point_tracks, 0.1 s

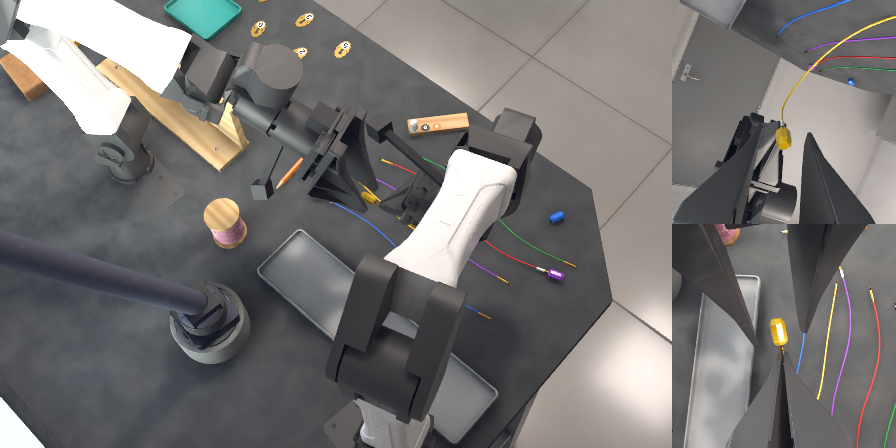R 64 -24 1061, -39 19 90, 47 -80 37, 2. L 36 -36 1071, 84 53 10, 39 -73 56, 36. Camera 1073, -9 -45 -89
0: (432.7, 181.9, 0.953)
1: (381.9, 210.8, 1.057)
2: (389.7, 196.9, 1.065)
10: (283.0, 144.0, 1.060)
11: (371.1, 179.2, 1.087)
12: (354.9, 210.2, 1.056)

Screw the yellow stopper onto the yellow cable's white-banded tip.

0: (432.9, 181.9, 0.953)
1: (382.5, 210.2, 1.058)
2: (389.6, 197.6, 1.065)
10: (282.3, 144.0, 1.059)
11: (365.8, 185.3, 1.095)
12: (358.5, 204.5, 1.047)
